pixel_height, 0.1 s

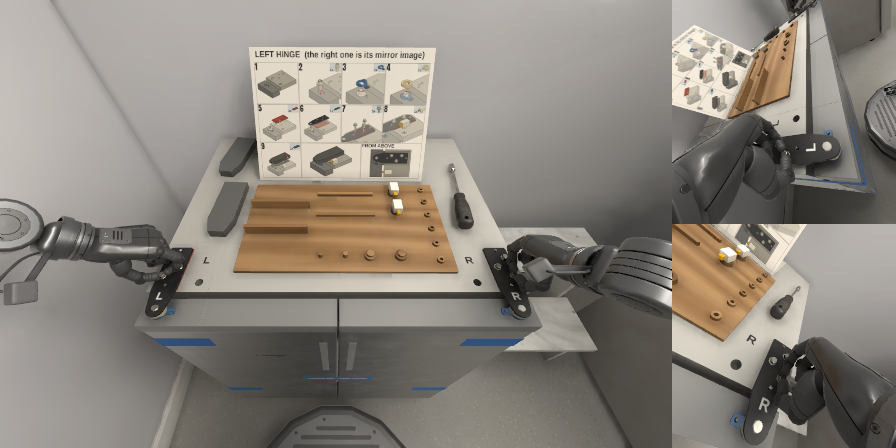R 345 461 265, 0 100 3, 6 -3 100, 0, tips 18 36 105, 20 56 108, 6 45 64, -10 43 57, -22 41 51. L -332 463 268, 4 100 3, -89 5 -45, 1, tips 18 -35 107, 18 -57 108, 6 -45 63, -10 -43 56, -22 -41 51. Base. Head 0 43. Camera 467, 0 76 65, 100 0 0

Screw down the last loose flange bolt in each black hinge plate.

R514276005501550500501t502507497i501490494m500500499r500500500l500501499 L164275004499550500499t499493495i502510494m500500500r500500500l501500501 B500500500
